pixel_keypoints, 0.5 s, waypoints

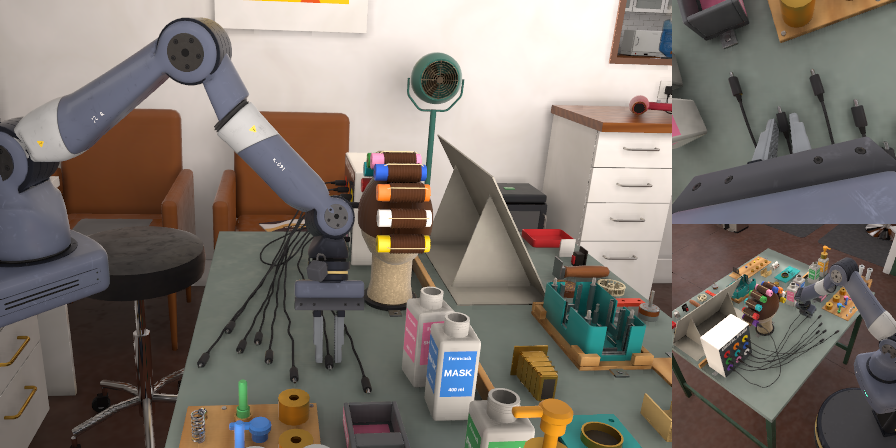R -12 213 1010, -1 100 -8, -100 -1 -9, 19. Base. Camera 545, 4 -95 -32

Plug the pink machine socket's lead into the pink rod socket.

R492584500498694500484694501 B500500500
